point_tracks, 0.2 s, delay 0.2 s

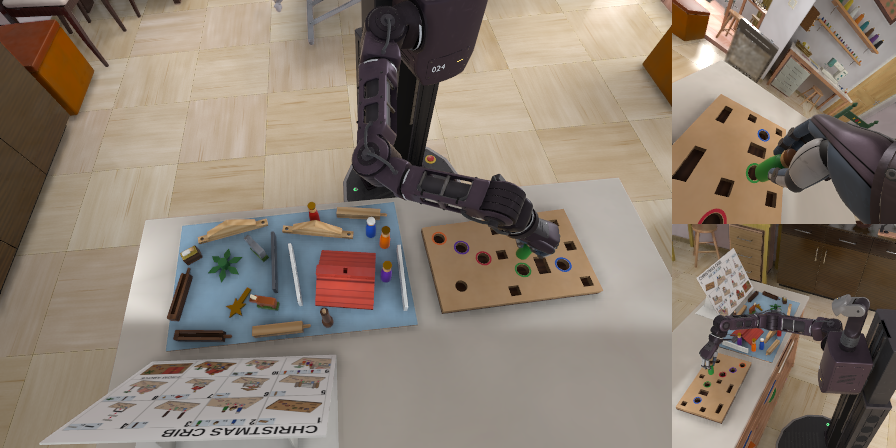R 404 43 767, 15 45 88, 97 9 -21, 15, tips 13 24 105, 20 51 105, 5 53 105, -8 36 47, -18 35 43. Base. Camera 1597, -7 -48 -87
0: (549.8, 216.5, 0.661)
1: (519.6, 242.7, 0.770)
2: (537.8, 244.4, 0.763)
3: (0.013, 0.024, 0.105)
4: (0.020, 0.051, 0.105)
5: (0.005, 0.053, 0.105)
6: (-0.008, 0.036, 0.047)
7: (-0.018, 0.035, 0.043)
base: (0.000, 0.000, 0.000)

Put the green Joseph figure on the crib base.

0: (557.6, 234.5, 0.699)
1: (528.5, 257.1, 0.807)
2: (538.5, 258.1, 0.804)
3: (0.014, 0.045, 0.098)
4: (0.018, 0.043, 0.102)
5: (0.004, 0.040, 0.099)
7: (-0.018, 0.034, 0.043)
